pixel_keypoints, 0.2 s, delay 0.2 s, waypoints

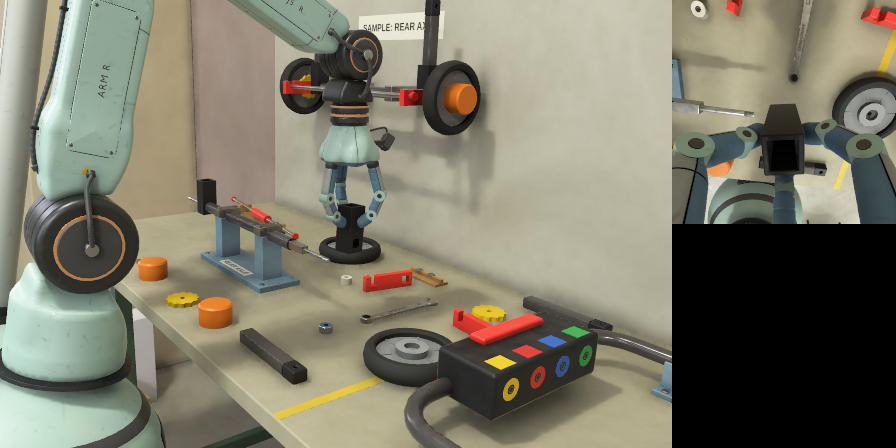R 19 -10 989, -1 97 25, 26 25 -93, 25, tips 0 -23 145, 19 11 146, -13 8 144. Base. Camera 422, 2 -97 -25

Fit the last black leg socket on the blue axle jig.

R501387507498494500501501513t501519491i481479486m503498499 B500500500
